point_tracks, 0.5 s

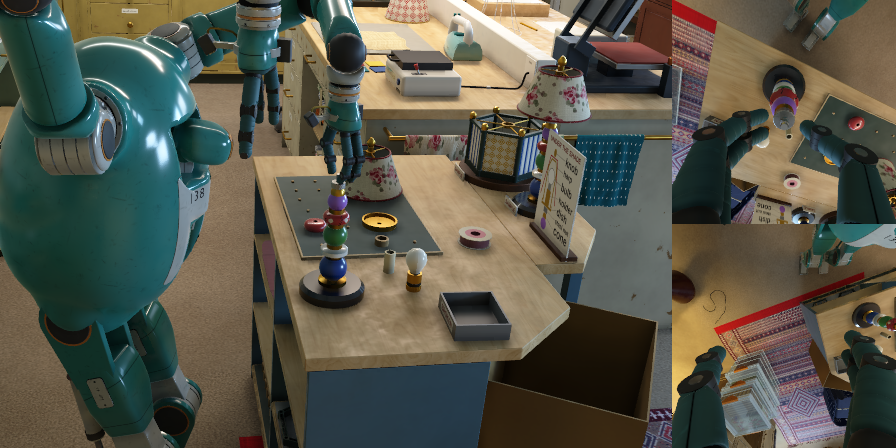R -112 -133 1226, -5 91 42, 12 -41 90, 126, tips 0 -75 146, 12 74 147, -12 74 147. L 6 -103 1692, -6 90 42, -52 -39 76, 34, tips 0 26 145, 12 -25 147, -12 -25 147. Base. Camera 1651, 6 -91 -42
0: (257.0, 44.4, 1.175)
1: (244.7, 146.0, 1.159)
2: (265.2, 113.4, 1.292)
3: (0.000, -0.075, 0.146)
4: (0.012, 0.074, 0.147)
5: (-0.012, 0.074, 0.147)
10: (341.8, 111.3, 1.641)
11: (330.9, 165.6, 1.712)
12: (345.4, 175.2, 1.671)
13: (0.000, 0.026, 0.145)
14: (0.012, -0.025, 0.147)
15: (-0.012, -0.025, 0.147)
base: (0.000, 0.000, 0.000)

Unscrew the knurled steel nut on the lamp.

0: (257.0, 44.4, 1.175)
1: (244.8, 146.0, 1.159)
2: (265.3, 113.4, 1.292)
10: (341.3, 120.9, 1.649)
11: (332.2, 175.7, 1.716)
12: (343.3, 183.2, 1.684)
13: (0.000, 0.020, 0.145)
14: (0.012, -0.017, 0.147)
15: (-0.012, -0.018, 0.147)
